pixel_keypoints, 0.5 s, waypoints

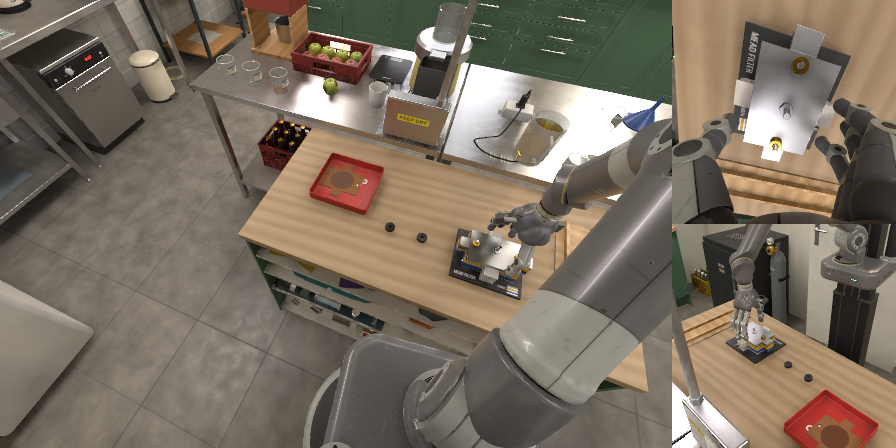R 497 71 876, -6 54 84, 16 -82 54, 141, tips 0 -74 176, 30 74 178, 0 90 178, -30 59 178. Base. Camera 1730, 0 -55 -83

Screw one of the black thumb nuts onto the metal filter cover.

R689483463671549477657492458t500512500i500478500m500475501r500476500 B500500500
